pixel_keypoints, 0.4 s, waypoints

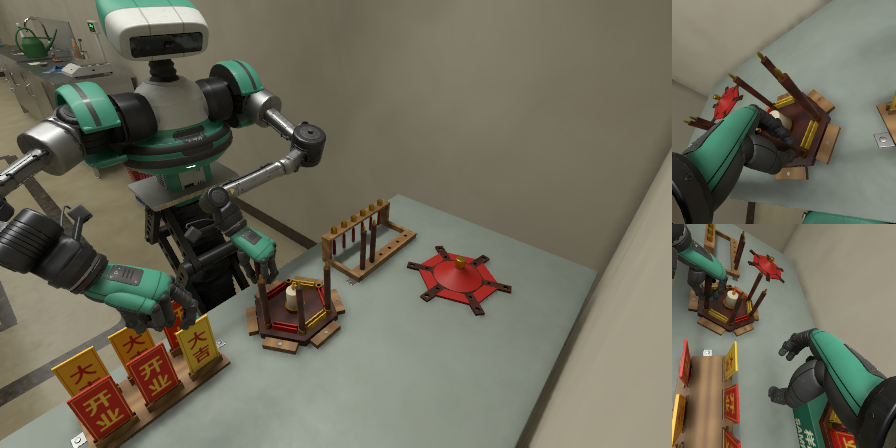R -281 160 577, 1 83 56, 98 -13 17, 52, tips 15 13 124, 24 80 125, 6 81 125, -10 40 66, -22 39 59. L -186 138 869, 0 84 54, -93 -20 32, 7, tips 16 -34 124, 23 -53 125, 6 -58 125, -10 -43 56, -22 -42 51. Base. Camera 689, -1 -83 -55

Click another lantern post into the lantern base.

R303562501301651500352638502t500499500m500500500r500500499l500500499 L416519496417576498429582495t500504500i500496500m500498500r500500500l501501501 B500500500
